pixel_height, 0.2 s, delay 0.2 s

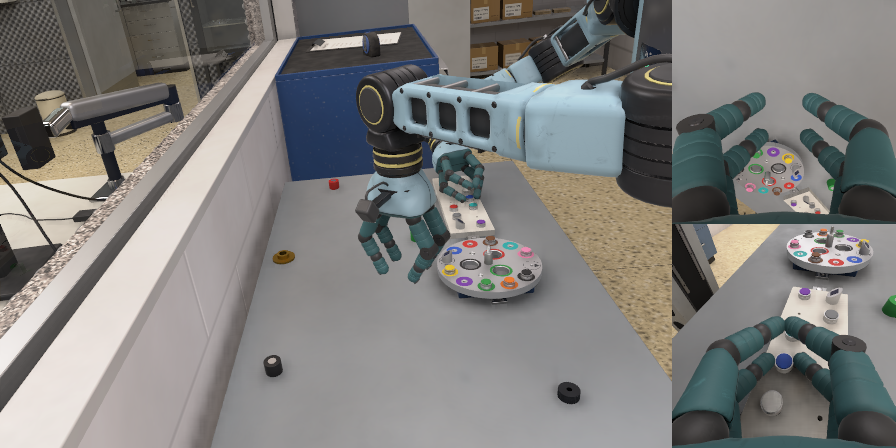R 229 492 1041, 22 39 -90, -97 0 -24, 0, tips 19 -6 132, 19 8 132, -19 16 131, -19 -16 131. L 48 386 613, 0 100 -1, -83 0 56, 30, tips 18 23 131, 19 -23 131, -19 -22 131, -19 23 131. Base. Camera 531, -5 46 89, 99 11 0

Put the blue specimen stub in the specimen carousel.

R469182054500500500501t500503498i500496497m500494498r500506498 L403261145500500500499t500500500i500500500m500500500r500500500 B500500500
